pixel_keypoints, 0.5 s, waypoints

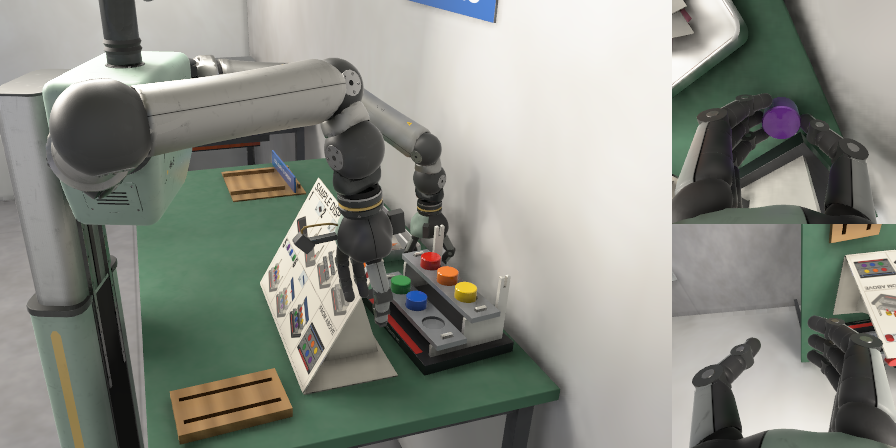R 51 110 906, 12 88 46, -28 -41 87, 55, tips 0 -37 145, 23 35 147, 0 36 147, -23 35 146. L 235 100 1587, 6 89 45, 95 8 -30, 39, tips 0 26 144, 23 -22 145, 0 -31 147, -23 -23 146. Base. Camera 1617, 1 -90 -43

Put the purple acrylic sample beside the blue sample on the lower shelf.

R526503500543634498525592502t500499500i500500500m500499500r500500500 L592491498600557499583553497t500490498i500501500m500514497r500503499 B500500500
